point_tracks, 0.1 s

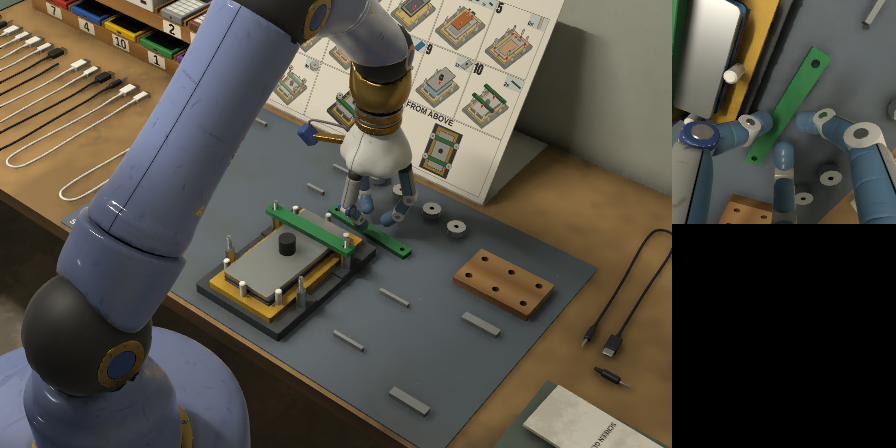R 49 -13 1298, -2 76 65, 69 -46 56, 23, tips 0 -20 146, 17 10 147, -17 10 147. Base. Camera 865, 2 -76 -65
0: (375.7, 140.7, 1.220)
1: (360.5, 220.6, 1.286)
2: (381.9, 205.9, 1.310)
3: (0.000, -0.020, 0.146)
4: (0.017, 0.010, 0.147)
5: (-0.017, 0.010, 0.147)
base: (0.000, 0.000, 0.000)

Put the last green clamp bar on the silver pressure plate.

0: (375.0, 147.6, 1.228)
1: (359.8, 226.6, 1.294)
2: (381.3, 211.7, 1.318)
3: (0.000, -0.020, 0.147)
